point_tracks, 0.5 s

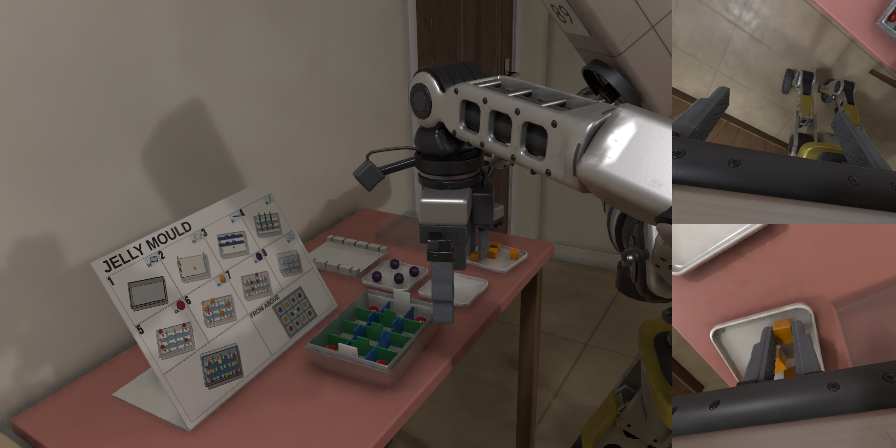R 320 63 1403, 9 92 38, -67 -23 71, 19. L 127 66 682, 8 92 38, 28 -39 88, 110. Base. Camera 647, -8 -92 -38
0: (475.7, 201.6, 1.357)
1: (482.8, 253.1, 1.389)
2: (468.7, 248.7, 1.417)
10: (448.2, 180.0, 0.636)
11: (456.4, 257.0, 0.739)
12: (442.0, 313.0, 0.625)
base: (0.000, 0.000, 0.000)

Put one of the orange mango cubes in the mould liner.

0: (470.0, 180.7, 1.319)
1: (477.1, 233.9, 1.352)
2: (463.3, 230.1, 1.377)
